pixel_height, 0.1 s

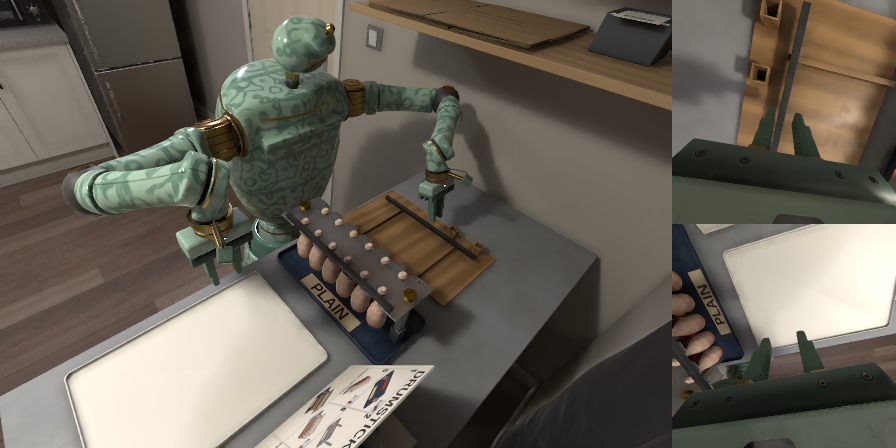R -178 510 402, 0 100 0, -76 0 -65, 36. L 347 670 777, 17 96 -20, -76 0 -65, 25. Base. Camera 754, 4 68 73, 100 -6 0

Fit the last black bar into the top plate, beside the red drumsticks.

R225271243 L428218057500500500500 B500500500
